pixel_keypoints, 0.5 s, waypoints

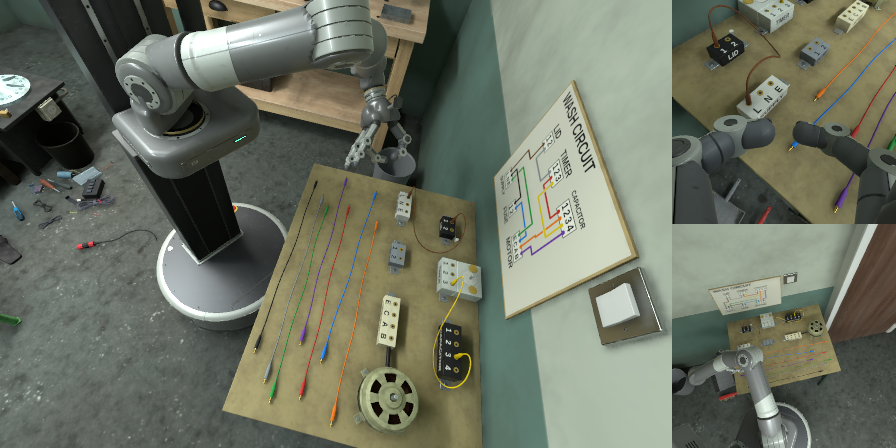R 157 -185 896, 24 97 10, -90 25 -35, 15, tips 0 -20 158, 30 124 157, 0 18 160, -30 125 157. Base. Camera 760, 11 -53 -84

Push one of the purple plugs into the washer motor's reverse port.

R536335488538398513529398521t500499499i500500500m500501500 B500500500
